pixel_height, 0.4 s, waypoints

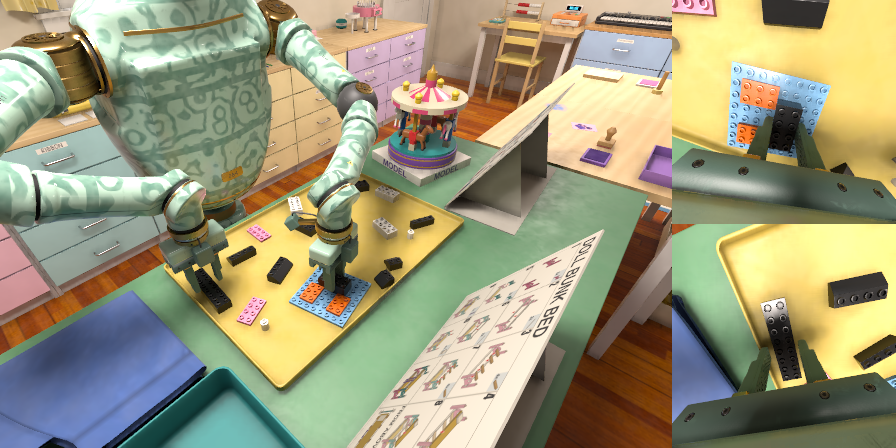R -275 552 517, 0 100 1, 74 0 68, 39. L -11 561 525, -1 100 0, 50 1 86, 31. Base. Camera 598, -1 62 78, 100 1 0

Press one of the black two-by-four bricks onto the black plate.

R206279046500500500500 L334277039500500500511 B500500500
